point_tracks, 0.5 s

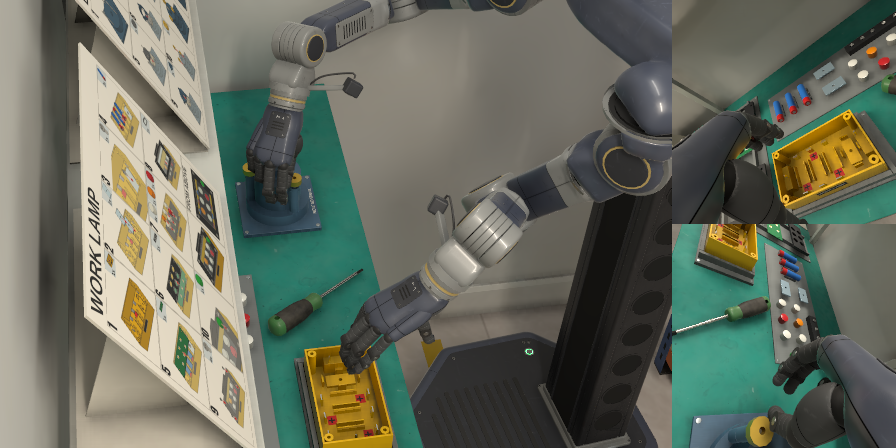R -87 -60 1846, -3 71 70, -32 66 -68, 21, tips 15 34 122, 24 70 125, 7 69 126, -10 40 66, -21 39 60. L 72 167 1551, -3 71 71, 96 -17 21, 96, tips 15 12 123, 21 -106 124, 4 -106 125, -13 -107 122, -28 -104 102. Base. Camera 2146, 3 -71 -70
0: (282.2, 130.8, 1.762)
1: (286.8, 178.9, 1.860)
2: (278.1, 194.6, 1.833)
3: (0.015, 0.034, 0.122)
4: (0.024, 0.070, 0.125)
5: (0.007, 0.069, 0.126)
6: (-0.010, 0.040, 0.066)
7: (-0.021, 0.039, 0.060)
10: (393.1, 285.8, 1.467)
11: (426.9, 335.8, 1.564)
12: (347.1, 351.8, 1.539)
13: (0.015, 0.012, 0.123)
14: (0.021, -0.106, 0.124)
15: (0.004, -0.106, 0.125)
16: (-0.013, -0.107, 0.122)
17: (-0.028, -0.104, 0.102)
base: (0.000, 0.000, 0.000)

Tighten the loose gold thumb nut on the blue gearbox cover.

0: (285.9, 123.9, 1.776)
1: (291.8, 169.2, 1.880)
2: (280.1, 190.4, 1.842)
3: (0.013, 0.018, 0.124)
5: (0.007, 0.069, 0.125)
10: (393.0, 285.3, 1.467)
11: (426.8, 335.4, 1.564)
12: (347.0, 351.4, 1.539)
